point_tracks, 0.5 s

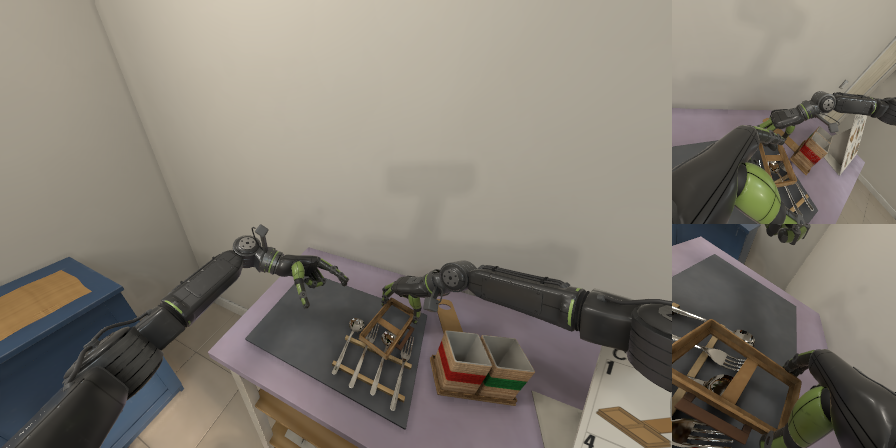R 189 254 681, -3 86 51, -75 -36 56, 80, tips 15 1 125, 24 95 126, 6 96 126, -10 41 57, -22 41 51. L -24 161 556, 61 68 -41, -74 30 -60, 96, tips 15 12 123, 24 -106 124, 7 -106 125, -10 -40 66, -21 -39 60. Camera 632, 0 -86 -51
0: (407.1, 279.4, 0.619)
1: (415.2, 319.3, 0.653)
2: (384.6, 299.9, 0.709)
3: (0.015, 0.001, 0.125)
4: (0.024, 0.095, 0.126)
5: (0.006, 0.096, 0.126)
6: (-0.010, 0.041, 0.057)
7: (-0.022, 0.041, 0.051)
10: (297.8, 253.3, 0.606)
11: (305.1, 302.0, 0.521)
12: (342.2, 279.1, 0.591)
13: (0.015, 0.012, 0.123)
14: (0.024, -0.106, 0.124)
15: (0.007, -0.106, 0.125)
16: (-0.010, -0.040, 0.066)
17: (-0.021, -0.039, 0.060)

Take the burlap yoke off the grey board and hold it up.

0: (423.6, 257.0, 0.555)
1: (416.1, 300.7, 0.599)
2: (390.6, 278.5, 0.642)
3: (0.015, 0.021, 0.126)
4: (0.023, 0.086, 0.127)
5: (0.006, 0.086, 0.126)
6: (-0.010, 0.044, 0.055)
7: (-0.022, 0.042, 0.050)
10: (295.1, 261.8, 0.627)
11: (305.6, 298.3, 0.517)
12: (341.4, 277.5, 0.594)
14: (0.023, -0.106, 0.125)
15: (0.006, -0.106, 0.125)
